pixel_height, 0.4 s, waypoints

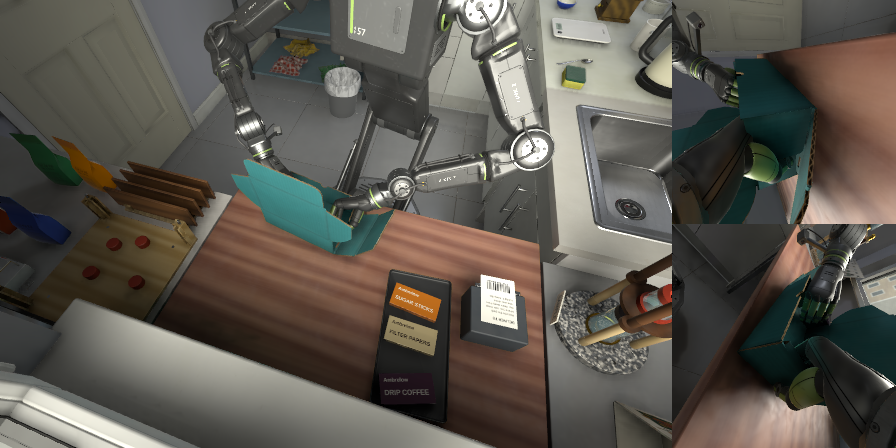R -177 744 582, -20 91 -36, 87 0 -49, 12, tips 15 36 123, 21 63 125, 5 63 124, -12 61 121, -27 63 109. L -3 746 464, -41 64 -65, 82 -4 -57, 0, tips 15 -39 123, 22 -53 126, 5 -49 124, -11 -46 119, -28 -49 109. Base. Camera 770, -1 83 55, 100 1 0

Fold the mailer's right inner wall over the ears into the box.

R279200026500500500488t504530485i500483493m500492496r500496499l500501500 L337234018500501500500t501466482i497519491m500512492r500504497l500500500 B500500500
